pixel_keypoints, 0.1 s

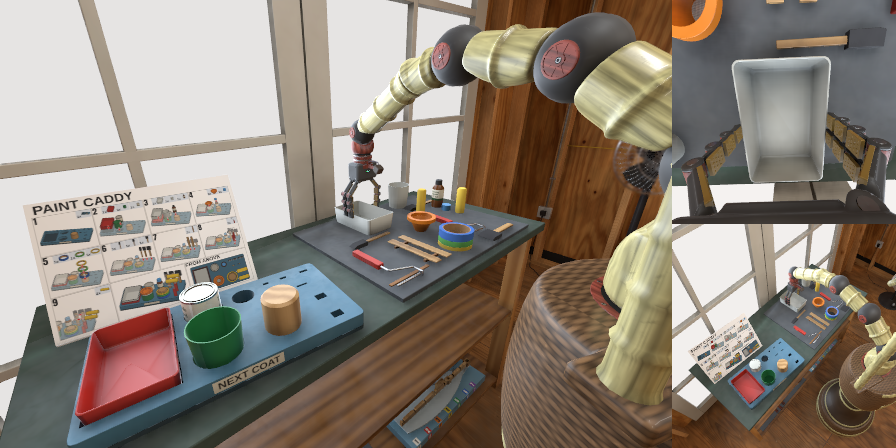R 98 -48 1094, 4 92 38, -79 26 -55, 121. Base. Camera 1278, -4 -93 -38

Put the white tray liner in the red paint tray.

R526428498538470495512483500
